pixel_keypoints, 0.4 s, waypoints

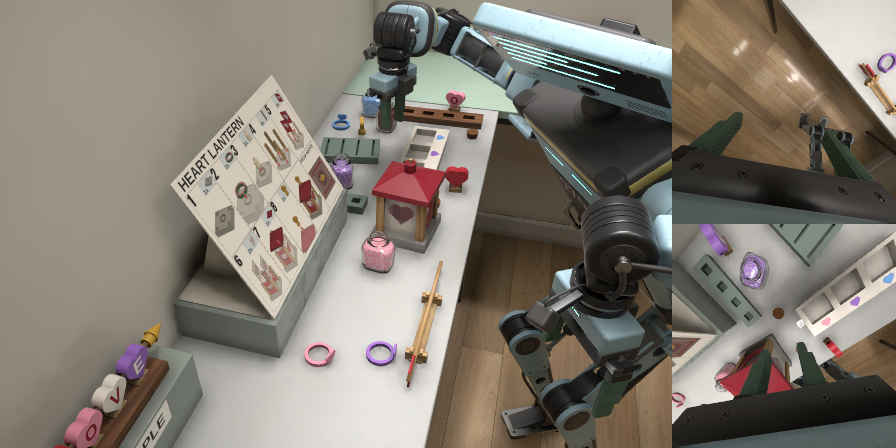R 129 -238 1399, 4 79 61, 67 -47 57, 36. L 300 180 766, 3 79 61, -22 -59 77, 110. Base. Camera 889, -3 -79 -61

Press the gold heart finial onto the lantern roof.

R538256607529326607548318597 L759610500712656500766776500 B500500500
